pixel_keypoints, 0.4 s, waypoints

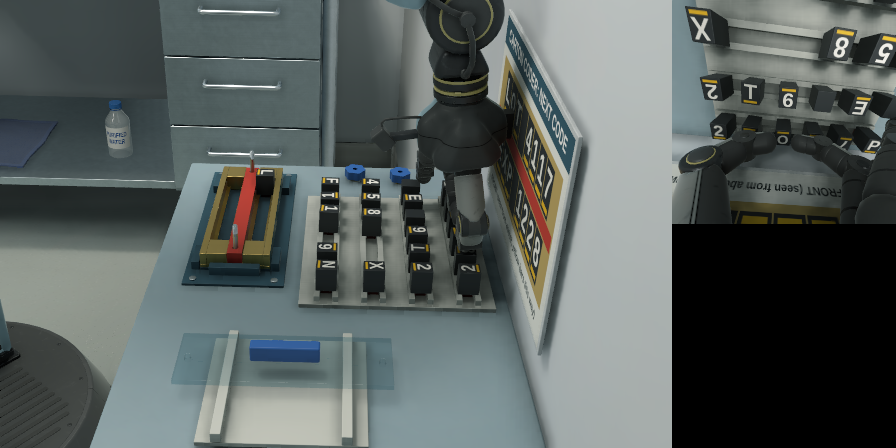R 154 8 1013, 9 85 52, -5 -52 85, 17, tips 0 -21 158, 30 126 156, 0 19 160, -30 125 157. Base. Camera 572, 2 -85 -52

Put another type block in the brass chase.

R622378503625517509622504495t500505500i500498502m500495501r500500500 B500500500
